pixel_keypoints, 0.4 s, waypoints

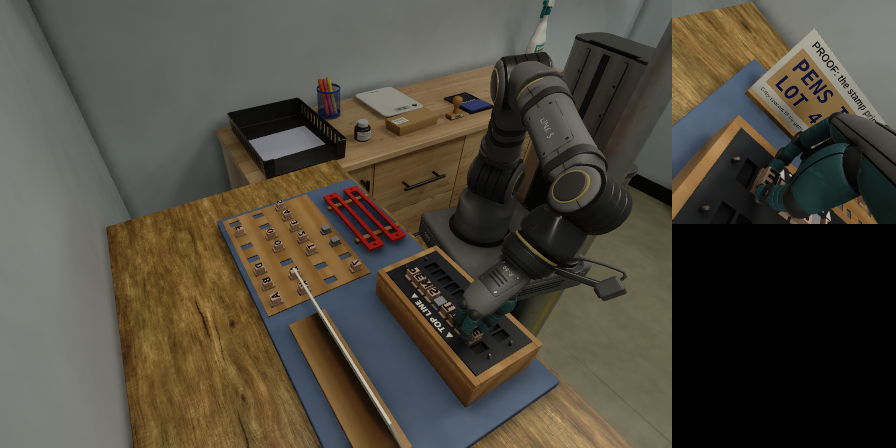R 188 144 516, 1 71 70, -93 26 -26, 1, tips 16 26 105, 18 50 105, 4 28 69. Base. Camera 550, -1 -76 -65

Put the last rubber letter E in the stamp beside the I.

R648571520638654506627660510t500505499i500495499m500500500 B500500500
